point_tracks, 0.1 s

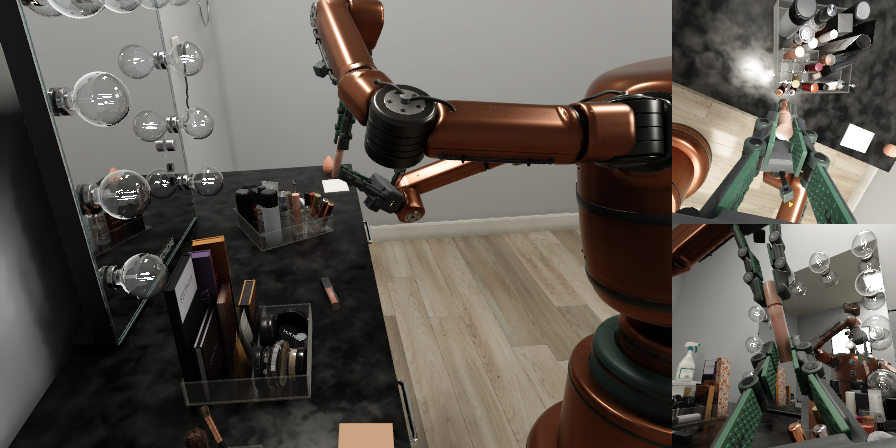R 17 -123 1242, -70 -28 -66, -43 -57 70, 17. L 14 -197 1180, -15 81 57, -25 -59 77, 18. Camera 564, -5 -91 -42
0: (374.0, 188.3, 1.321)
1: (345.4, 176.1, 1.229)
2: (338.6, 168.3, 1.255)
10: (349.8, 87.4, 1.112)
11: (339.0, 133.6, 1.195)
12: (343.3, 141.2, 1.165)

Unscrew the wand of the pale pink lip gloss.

0: (373.9, 188.3, 1.320)
1: (344.2, 175.1, 1.232)
2: (339.1, 169.2, 1.252)
10: (350.1, 86.6, 1.110)
11: (336.6, 134.0, 1.186)
12: (346.7, 139.0, 1.172)
